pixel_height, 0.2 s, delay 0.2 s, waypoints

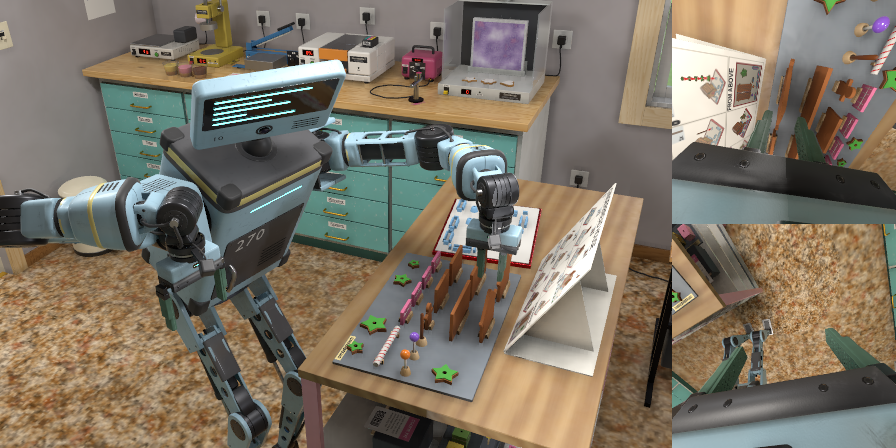R -296 751 1040, 0 100 0, -66 0 -75, 110. L 312 847 1267, 0 100 1, -90 0 43, 32. Base. Camera 1012, -2 49 87, 100 4 0

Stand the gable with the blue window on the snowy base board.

R196307261 L490273161500500500500 B500500500
